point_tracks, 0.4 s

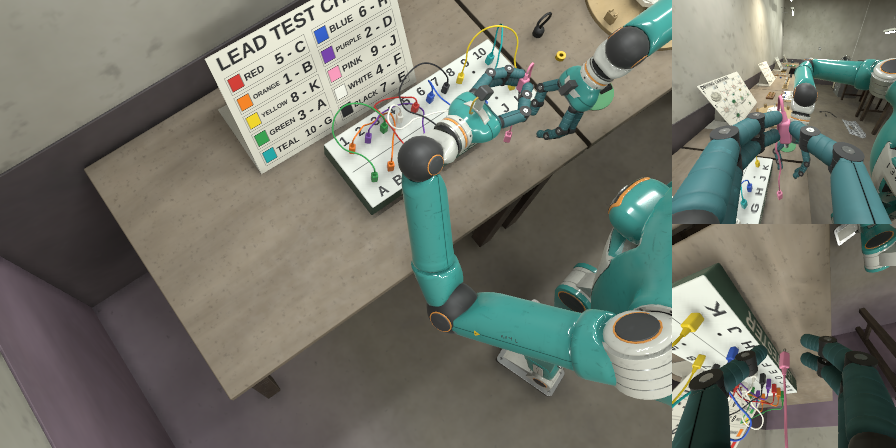R 424 -214 1369, -41 43 81, 34 89 -30, 36, tips 0 -27 146, 12 26 147, -12 26 147. L 308 -235 1110, 75 -57 34, 65 72 -25, 7, tips 0 14 145, 12 -10 146, -12 -11 147. Base. Camera 1351, 0 -32 -95
0: (581.0, 85.0, 1.273)
1: (534.1, 108.3, 1.378)
2: (546.0, 131.2, 1.361)
3: (0.000, -0.027, 0.146)
4: (0.012, 0.026, 0.147)
5: (-0.012, 0.026, 0.147)
10: (469.8, 120.1, 1.070)
11: (524.4, 88.5, 1.107)
12: (512.8, 77.8, 1.113)
13: (0.000, 0.014, 0.145)
14: (0.012, -0.010, 0.146)
15: (-0.012, -0.011, 0.147)
base: (0.000, 0.000, 0.000)

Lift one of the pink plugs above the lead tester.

0: (580.9, 84.9, 1.273)
1: (534.0, 108.2, 1.378)
2: (545.9, 131.2, 1.361)
4: (0.012, 0.025, 0.147)
10: (469.7, 120.0, 1.070)
11: (522.8, 87.0, 1.108)
12: (514.2, 79.1, 1.112)
13: (0.000, 0.004, 0.141)
14: (0.012, -0.002, 0.143)
15: (-0.012, -0.002, 0.144)
base: (-0.015, -0.053, 0.003)
